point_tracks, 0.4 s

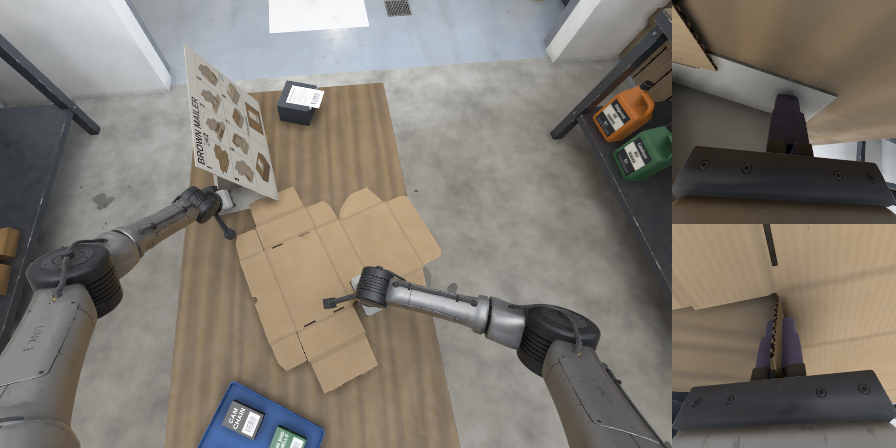R 77 199 819, -3 36 93, -42 -85 31, 2. L -342 -68 943, 4 -11 99, -95 30 8, 0. Base. Head 3 68. Camera 1668, 0 -38 -93
0: (370.0, 290.1, 0.707)
1: (365.6, 300.8, 0.815)
2: (361.8, 293.1, 0.822)
10: (206.7, 203.0, 0.824)
11: (221.7, 202.1, 0.944)
12: (227.7, 200.1, 0.942)
base: (0.000, 0.000, 0.000)
head: (0.058, 1.183)

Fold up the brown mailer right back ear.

0: (372.7, 292.3, 0.708)
1: (368.9, 303.5, 0.815)
2: (365.5, 296.5, 0.822)
10: (209.2, 206.2, 0.836)
11: (223.1, 204.5, 0.956)
12: (229.1, 202.5, 0.955)
